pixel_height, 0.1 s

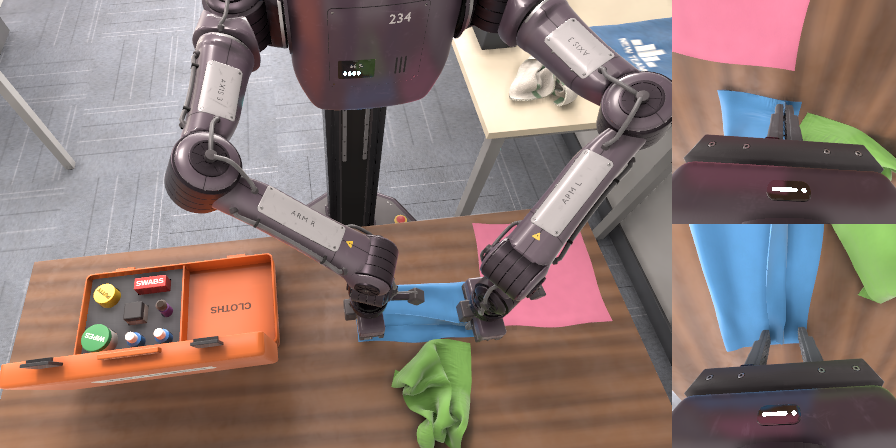R 46 924 300, 0 100 0, 12 0 -99, 40. L 262 916 298, 0 100 5, 11 5 -99, 2. Base. Camera 939, -1 86 51, 100 2 0

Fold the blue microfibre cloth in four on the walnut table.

R365323015500500500501 L471323026511499501498 B500500500
